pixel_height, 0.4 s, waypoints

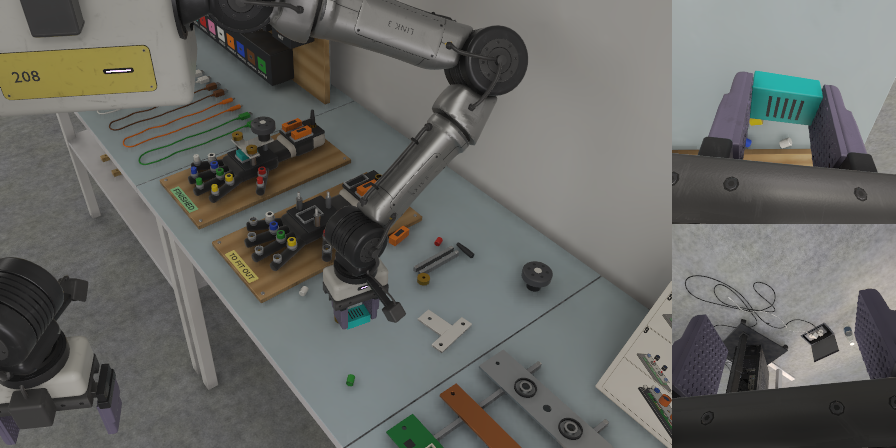R -295 622 386, 0 100 0, 99 0 12, 94. L 28 855 732, 1 100 0, -91 1 -41, 43. Base. Camera 958, 0 67 74, 100 1 0

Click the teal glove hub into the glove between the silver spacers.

R062417336 L331236143501490500490 B500500500
